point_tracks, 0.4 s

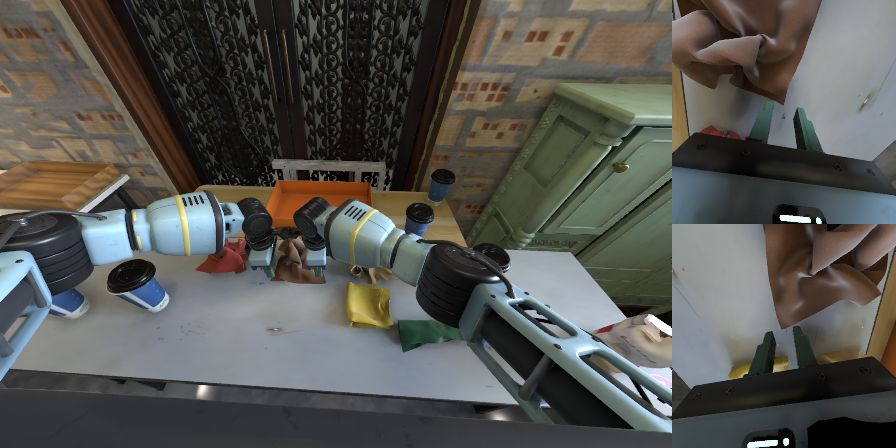R -51 130 660, 0 71 71, -3 -71 71, 26. L -191 131 663, 0 71 71, 3 71 -71, 30. Base. Head 3 45. Camera 630, 0 -71 -71
0: (315.2, 240.7, 0.575)
1: (317.5, 274.0, 0.644)
2: (318.0, 260.9, 0.676)
10: (261.1, 240.9, 0.578)
11: (269.0, 274.6, 0.645)
12: (272.0, 260.3, 0.680)
base: (0.000, 0.000, 0.000)
head: (0.054, 0.786)

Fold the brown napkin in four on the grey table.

0: (317.5, 251.1, 0.607)
1: (319.5, 281.8, 0.676)
2: (319.8, 268.9, 0.708)
10: (262.9, 250.3, 0.610)
11: (270.3, 281.4, 0.678)
12: (273.0, 267.5, 0.713)
